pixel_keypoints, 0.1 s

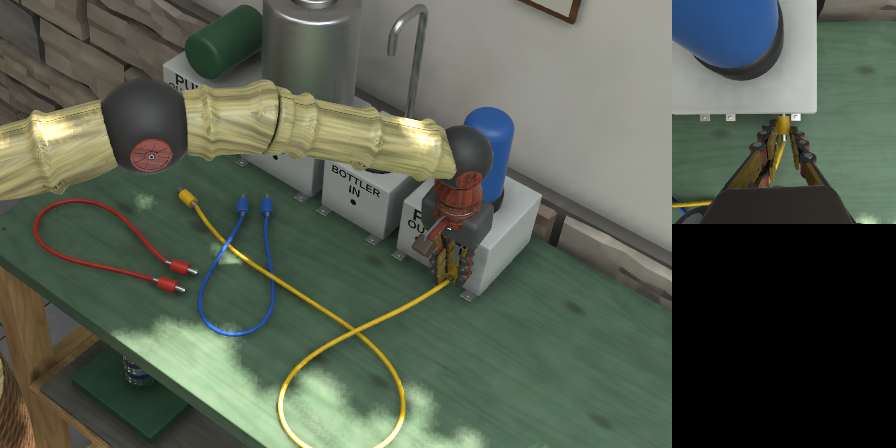R 176 73 1592, 5 57 82, 81 46 -37, 17. Camera 1229, 7 -70 -71

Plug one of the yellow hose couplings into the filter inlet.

R622495503613557501625567505
